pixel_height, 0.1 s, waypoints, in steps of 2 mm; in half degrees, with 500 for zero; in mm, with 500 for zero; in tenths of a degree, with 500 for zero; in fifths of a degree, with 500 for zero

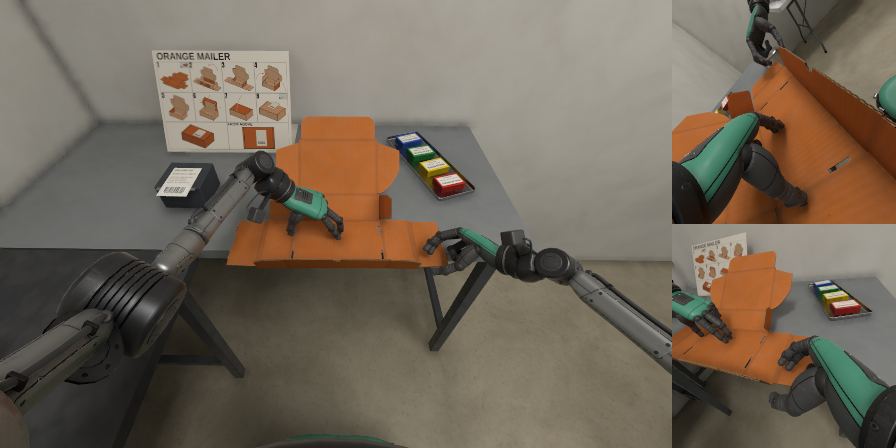R 213 524 377, -70 71 1, 1 -1 100, 42, tips 15 18 124, 24 76 125, 6 75 125, -10 41 66, -22 39 60. L -54 549 477, 3 100 9, -100 2 6, 96, tips 15 12 122, 23 -106 124, 6 -106 125, -9 -40 66, -21 -39 59. Base. Head 2 46. Camera 1414, 0 74 68, 100 0 0

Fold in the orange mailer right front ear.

R434276445499499500501t500500500i500499500m500500500r500500500l501500500 L312237424498500504493t498496501i500499499m501513502r500500500l500500499 B501500500 E500500
